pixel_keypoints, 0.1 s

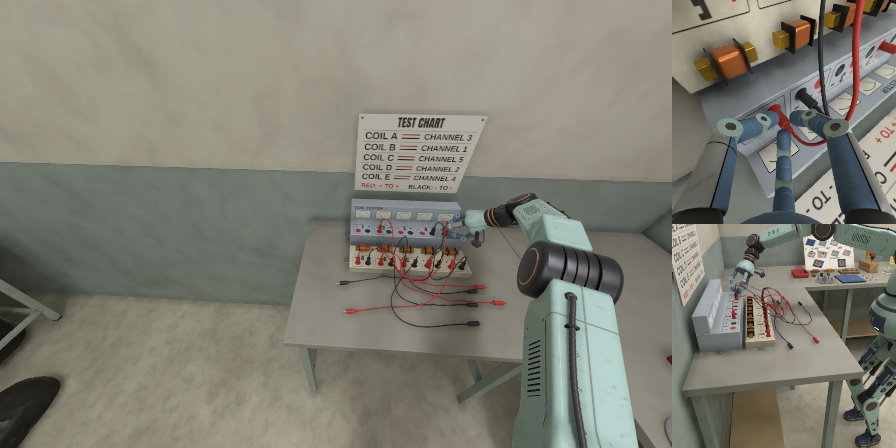R 434 21 864, -47 26 84, -52 -86 -3, 16, tips 0 -15 147, 14 8 147, -14 8 147. Base. Camera 691, 0 -75 -66

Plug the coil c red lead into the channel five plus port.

R642492497614513497607497497t500500500i501501500m499500500 B500500500
